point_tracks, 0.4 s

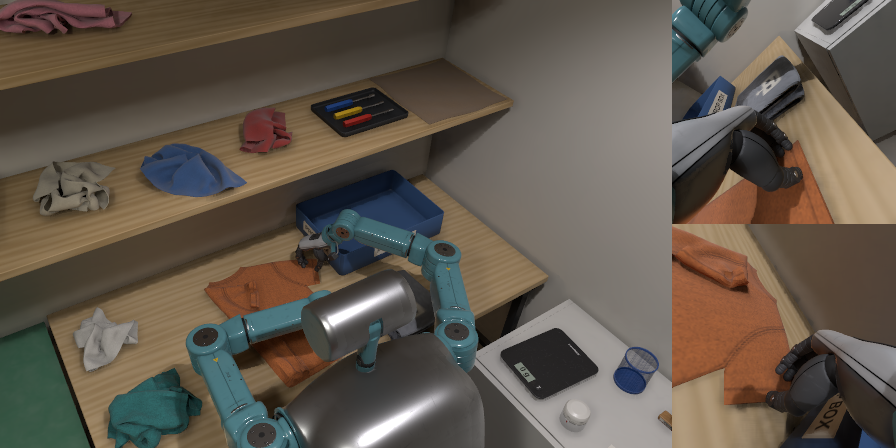R -77 126 1841, -4 76 65, -90 -31 32, 27, tips 15 26 124, 21 67 125, 4 68 125. L 44 313 1632, -4 76 65, -71 43 -55, 27, tips 15 -26 124, 21 -67 125, 4 -67 125. Base. Camera 1311, 4 -76 -65
0: (310.0, 235.1, 1.763)
1: (316.4, 267.2, 1.834)
2: (302.8, 262.0, 1.849)
3: (0.015, 0.026, 0.124)
4: (0.021, 0.067, 0.125)
5: (0.004, 0.068, 0.125)
10: (354.2, 309.3, 1.554)
11: (345.4, 343.8, 1.619)
12: (357.5, 334.5, 1.645)
13: (0.015, -0.026, 0.124)
14: (0.021, -0.067, 0.125)
15: (0.004, -0.067, 0.125)
base: (0.000, 0.000, 0.000)

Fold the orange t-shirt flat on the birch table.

0: (309.2, 235.4, 1.767)
1: (314.4, 266.9, 1.839)
2: (303.5, 262.8, 1.851)
3: (0.015, 0.030, 0.124)
4: (0.021, 0.062, 0.125)
5: (0.004, 0.063, 0.125)
10: (353.3, 310.5, 1.555)
11: (345.8, 344.1, 1.622)
12: (355.4, 336.6, 1.643)
13: (0.015, -0.031, 0.124)
14: (0.021, -0.063, 0.125)
15: (0.004, -0.063, 0.125)
